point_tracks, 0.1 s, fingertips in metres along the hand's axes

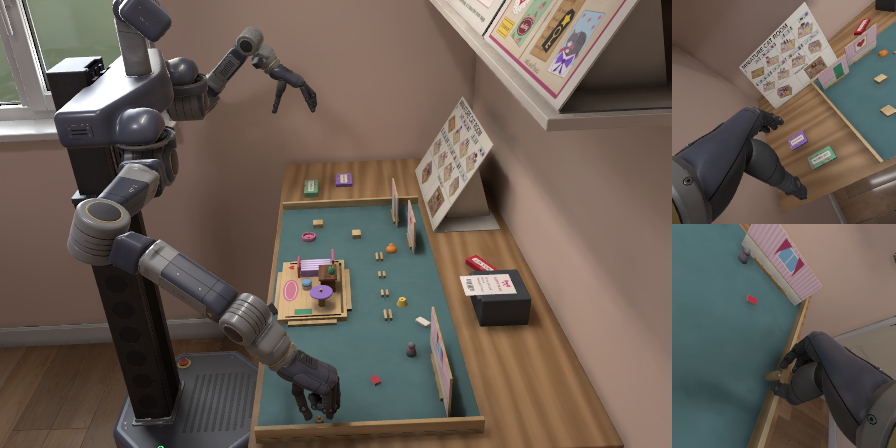R -31 345 1112, 5 94 34, 100 -4 -1, 12, tips 15 28 125, 15 66 126, 6 44 74, -10 40 66, -22 39 59. L -130 -354 1869, 4 87 49, -100 5 0, 96, tips 15 12 123, 21 -106 124, 4 -106 125, -13 -107 122, -28 -104 102. Base. Camera 1697, -4 -87 -49
0: (314.3, 354.9, 1.071)
1: (309.3, 412.0, 1.112)
2: (326.8, 411.3, 1.111)
3 thumb: (0.015, 0.028, 0.125)
4 index: (0.015, 0.066, 0.126)
5 middle: (0.006, 0.044, 0.074)
6 ring: (-0.010, 0.040, 0.066)
7 little: (-0.022, 0.039, 0.059)
10: (289.7, 69.2, 1.810)
11: (274.0, 108.8, 1.869)
12: (311.6, 107.0, 1.869)
13 thumb: (0.015, 0.012, 0.123)
14 index: (0.021, -0.106, 0.124)
15 middle: (0.004, -0.106, 0.125)
16 ring: (-0.013, -0.107, 0.122)
17 little: (-0.028, -0.104, 0.102)
base: (0.000, 0.000, 0.000)

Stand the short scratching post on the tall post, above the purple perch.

0: (314.5, 360.3, 1.077)
1: (309.6, 417.0, 1.118)
2: (326.9, 416.3, 1.118)
5 middle: (0.006, 0.044, 0.075)
6 ring: (-0.010, 0.040, 0.065)
7 little: (-0.021, 0.039, 0.059)
10: (289.7, 69.2, 1.810)
11: (274.0, 108.9, 1.869)
12: (311.6, 107.0, 1.869)
